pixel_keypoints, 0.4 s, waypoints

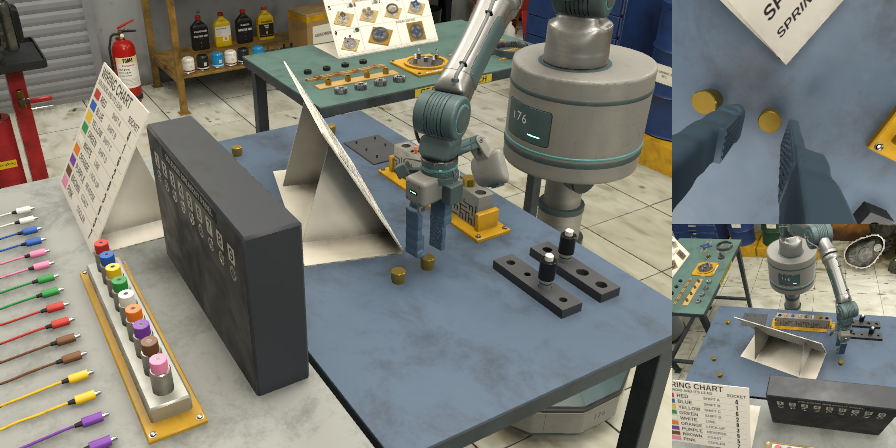R 181 34 1293, 3 86 51, 78 -33 53, 40. Base. Camera 726, -2 -87 -50

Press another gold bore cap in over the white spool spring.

R600448504586543504609526504 B500501500
